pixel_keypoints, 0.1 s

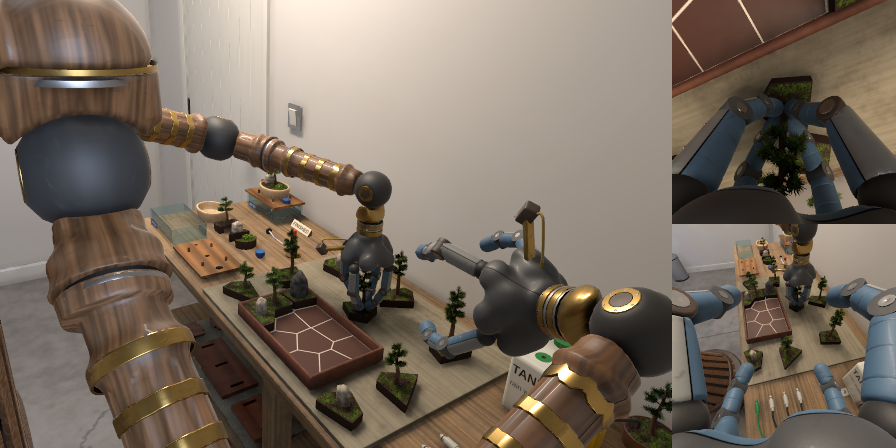R 180 90 744, -36 -4 93, 70 64 30, 132, tips 0 -76 179, 75 0 179, 0 76 179, -75 0 179. L 65 185 1240, -6 92 38, -85 -25 47, 10, tips 0 14 179, 15 0 179, -1 -15 180, -15 0 179. Base. Camera 690, 6 -92 -38

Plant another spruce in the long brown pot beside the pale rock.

R680613500588540499656638501t500500500i500500500m500501500r500500500 L530546500522611499530615501t500499499i499500499m501502499r505500500 B500500500
